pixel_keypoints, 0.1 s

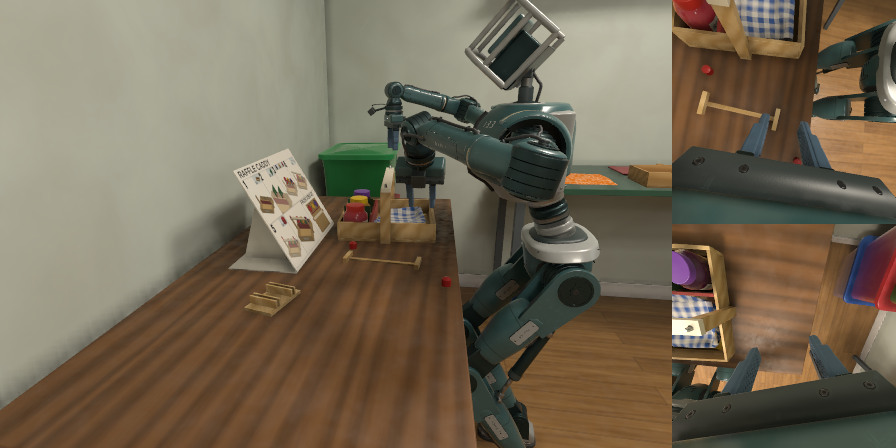R 222 -305 1692, 2 96 29, -12 -29 95, 68. L 214 -56 1077, 16 73 66, 95 6 -30, 40. Base. Camera 1248, -3 -95 -30

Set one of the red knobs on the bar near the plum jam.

R556335500558384500553381500 L590432459604490466580488467 B500500500
